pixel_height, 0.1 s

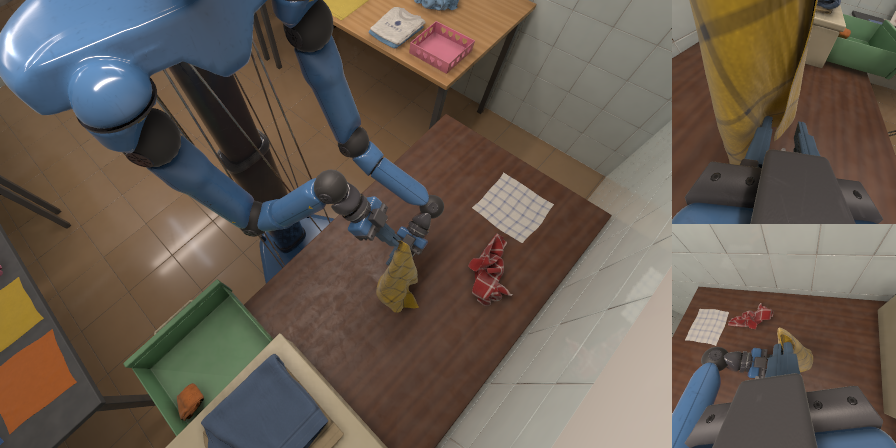R 76 810 328, 63 71 -30, -43 0 -90, 2. L 104 1094 354, -52 50 -69, -80 0 61, 34. Base. Camera 1232, -8 90 42, 100 8 0

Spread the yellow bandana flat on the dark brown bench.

R392239423500500500503 L394264138500500500499 B500500500
